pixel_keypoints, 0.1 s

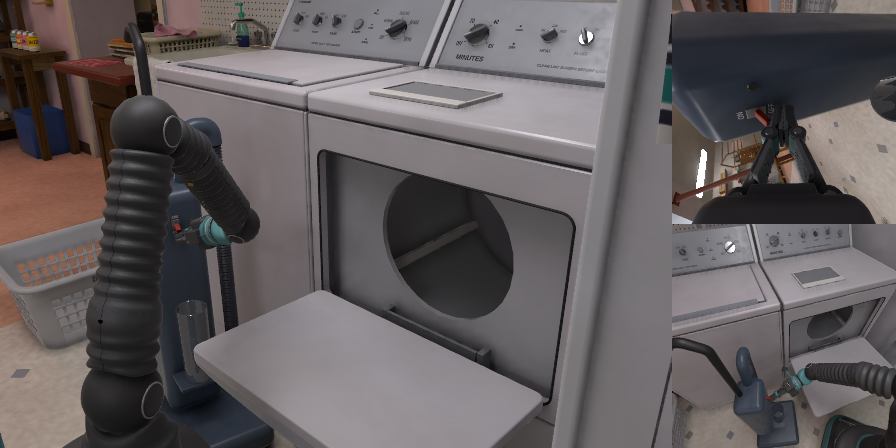R -365 32 1464, -71 14 69, 31 94 14, 0. Camera 1184, -2 -92 -39

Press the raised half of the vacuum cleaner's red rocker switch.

R375503497344506497348522498
